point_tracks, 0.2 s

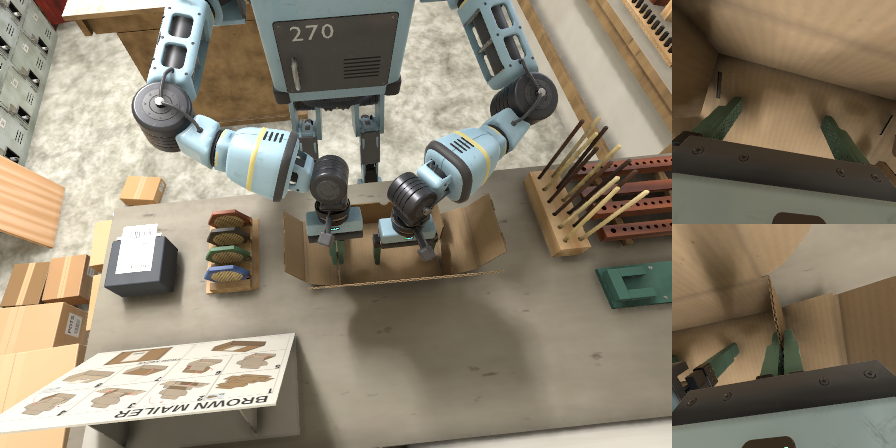R 4 75 849, 7 76 65, -99 11 -1, 3. L 153 73 886, 5 60 80, -99 11 -2, 106. Base. Camera 840, -4 -46 -89
0: (332.5, 215.0, 0.771)
1: (341.9, 256.3, 0.849)
2: (331.5, 257.4, 0.849)
10: (406.3, 223.7, 0.791)
11: (374.1, 257.8, 0.885)
12: (428.3, 251.9, 0.888)
base: (0.000, 0.000, 0.000)

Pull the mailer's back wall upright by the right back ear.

0: (334.1, 228.2, 0.793)
1: (342.0, 266.1, 0.874)
2: (333.3, 267.2, 0.873)
10: (409.3, 221.1, 0.786)
11: (377.6, 257.7, 0.878)
12: (430.8, 247.1, 0.887)
